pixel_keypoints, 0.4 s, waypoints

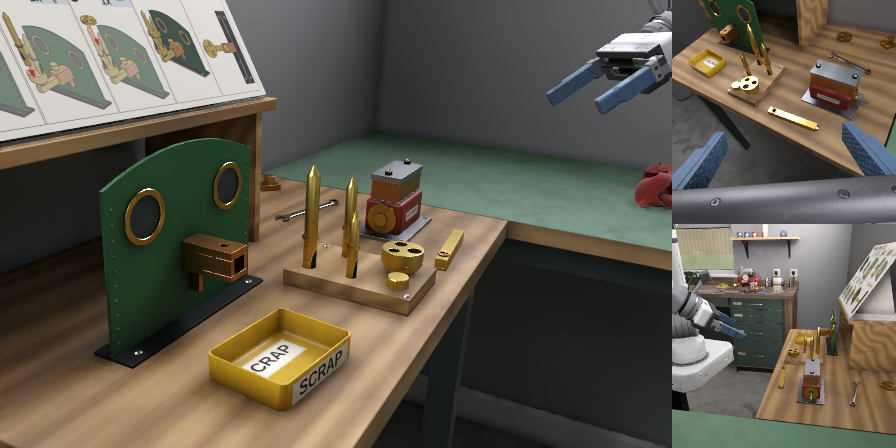R 323 -166 816, -83 56 1, -17 -27 95, 110. Camera 1132, 6 -94 -33

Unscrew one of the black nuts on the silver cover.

R752269477658326538664309526
